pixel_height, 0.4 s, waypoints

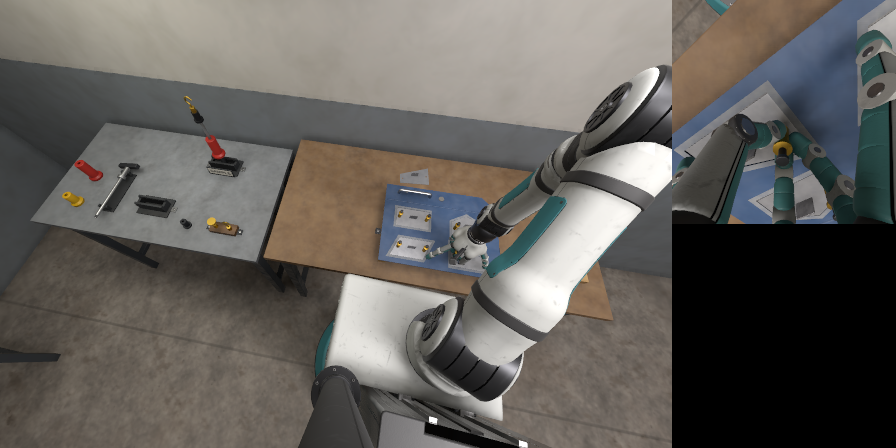R 413 862 313, 0 100 0, 18 0 98, 6, tips 0 -11 146, 92 -30 144, 6 8 146, -7 10 147, -94 -31 143. Base. Camera 923, 0 90 44, 100 0 0

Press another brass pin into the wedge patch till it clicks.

R454253049500500500518t500531474i500500500m482476477r519473476l500500500 B500500500
